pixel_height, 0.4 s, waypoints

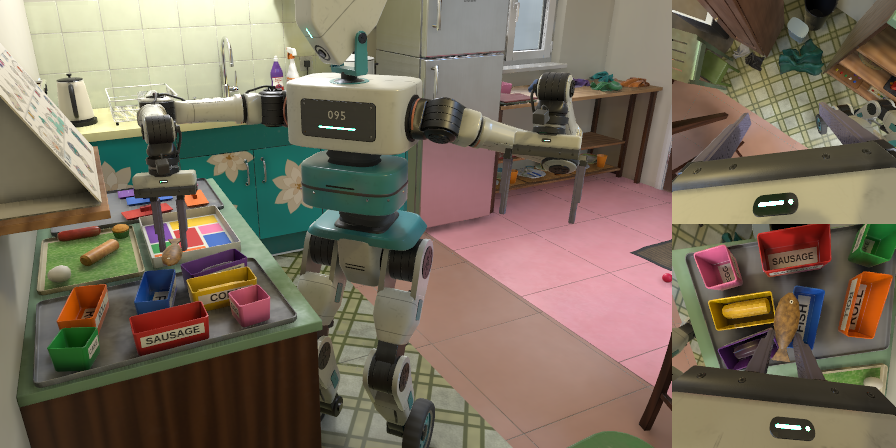R -377 536 1169, 2 99 -11, -99 0 -14, 36. L 415 454 1123, -11 97 -24, -91 0 42, 128. Base. Camera 675, -1 39 92, 100 2 0

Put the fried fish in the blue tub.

R172247139499500500499 L535212220500500500500 B500500500
